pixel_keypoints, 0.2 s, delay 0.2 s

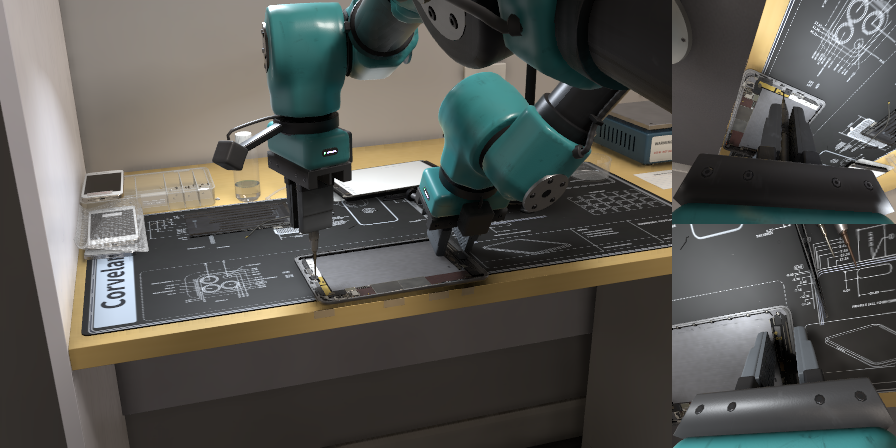R 141 16 962, -9 66 75, 96 -13 24, 24. L -28 -8 869, 3 93 37, -51 -30 80, 10. Camera 393, -4 -93 -37

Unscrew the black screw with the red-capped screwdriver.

R634415500605519503620516497 L469330502477482498471492506
